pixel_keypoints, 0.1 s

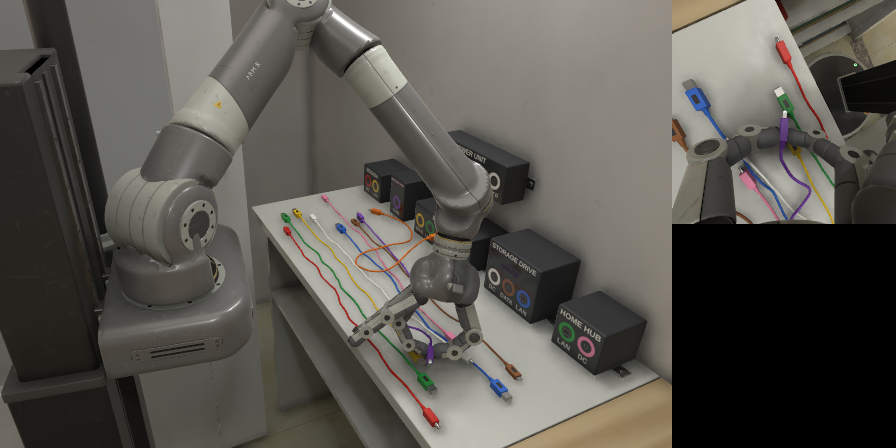R 155 219 900, -17 97 17, -98 -18 4, 4, tips 0 -16 157, 30 126 155, 0 11 159, -30 119 162. Camera 648, 0 -88 -47

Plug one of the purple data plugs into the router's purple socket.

R617584514610687512600685508t500511493i500500500m500482489r500504496
